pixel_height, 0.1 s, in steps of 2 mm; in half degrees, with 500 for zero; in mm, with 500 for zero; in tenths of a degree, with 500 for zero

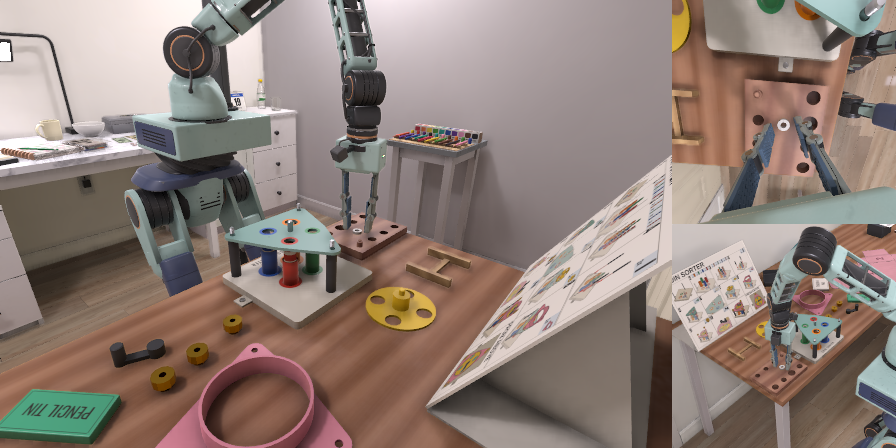R 56 326 758, 0 100 0, -94 0 35, 37. Base. Camera 1153, 1 40 91, 100 -2 0

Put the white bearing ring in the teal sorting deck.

R357221412500500500500 B500500500
